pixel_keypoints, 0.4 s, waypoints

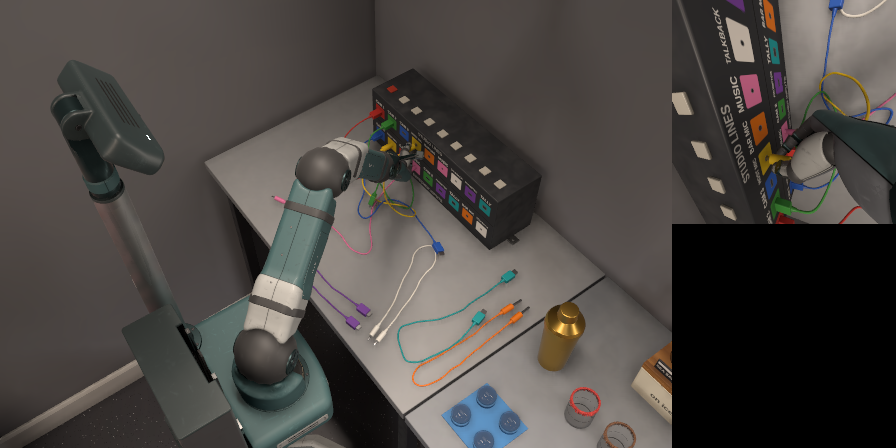R 190 -192 1871, 31 -69 65, 15 71 68, 0, tips 12 38 124, 15 61 126, 7 45 63. Base. Camera 1497, -6 -62 -78

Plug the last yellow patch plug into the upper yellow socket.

R564429501575377499576389502t506526488i506471487m500500500 B500500500
